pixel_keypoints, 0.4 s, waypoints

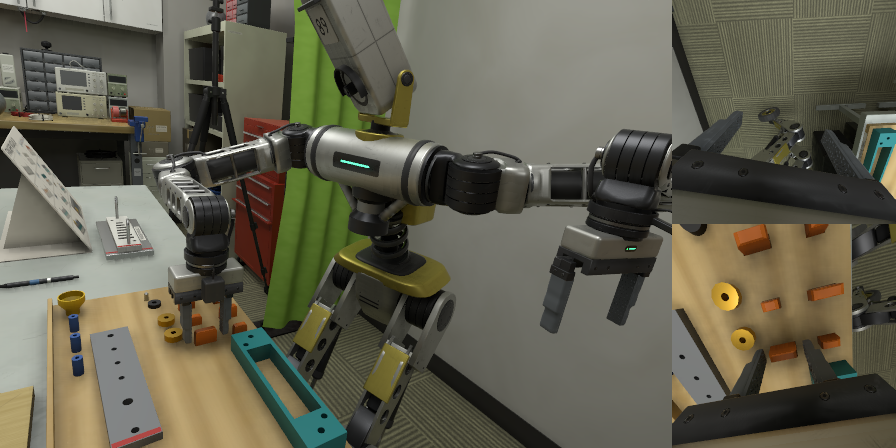R -225 184 681, -11 95 30, 82 -9 56, 52. L 326 122 514, -11 95 30, -94 0 -34, 110. Base. Camera 441, 11 -95 -30

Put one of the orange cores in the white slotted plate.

R372563503358663513382654490 L776509500 B500500500
